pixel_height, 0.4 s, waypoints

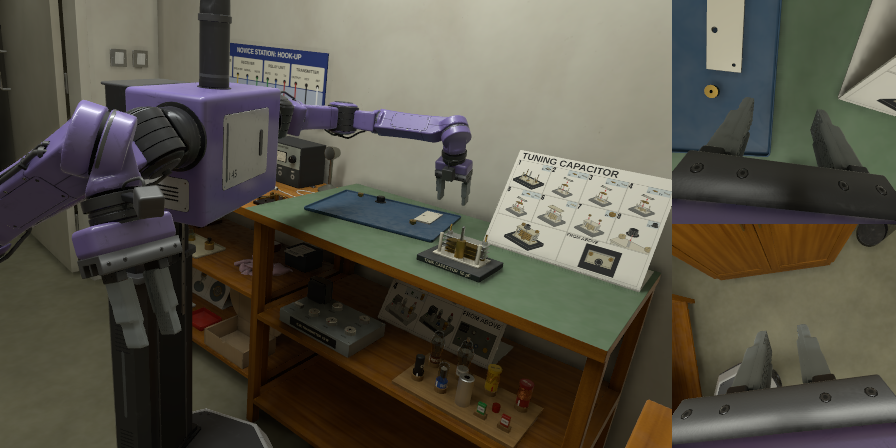R -174 310 498, 33 91 -26, -60 -1 -80, 31. L 381 390 1468, 18 95 26, 83 -1 -56, 65. Base. Camera 511, 3 32 95, 100 -9 0

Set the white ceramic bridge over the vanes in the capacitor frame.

R152329200 L432197073486492510500 B500500500
